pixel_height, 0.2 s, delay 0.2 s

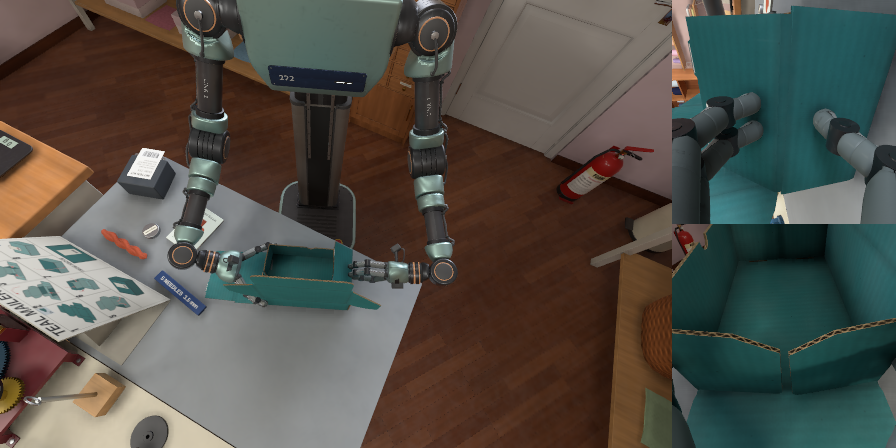R -136 868 258, 92 39 -6, -7 0 -100, 126, tips 0 -86 138, 12 87 137, -12 86 139. L 108 825 251, -96 27 6, 27 96 -2, 38, tips 0 31 146, 12 -25 147, -12 -23 146. Base. Camera 914, 6 90 44, 100 -7 0

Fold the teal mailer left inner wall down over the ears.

R270273046500500500500t500521508i500491504m500476509 L351272085499500474483t500488497i500506498m500505499
